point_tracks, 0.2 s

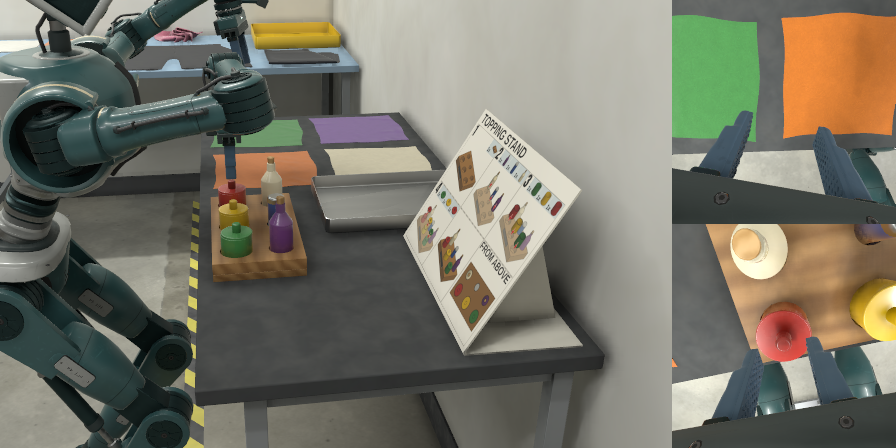R -218 -114 1536, -1 91 42, 15 41 -90, 40. L -236 -412 1885, 20 89 41, -9 43 -90, 55. Base. Camera 1448, 1 -91 -41
0: (226.6, 111.7, 1.486)
1: (229.4, 163.1, 1.563)
2: (230.1, 173.1, 1.509)
10: (229.7, 13.2, 1.836)
11: (239.0, 64.3, 1.851)
12: (245.1, 57.3, 1.919)
base: (0.000, 0.000, 0.000)

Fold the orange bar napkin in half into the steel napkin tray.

0: (226.3, 105.4, 1.481)
1: (229.1, 157.3, 1.558)
2: (229.7, 167.1, 1.504)
10: (231.7, 15.2, 1.837)
11: (239.2, 66.1, 1.856)
12: (247.3, 59.9, 1.913)
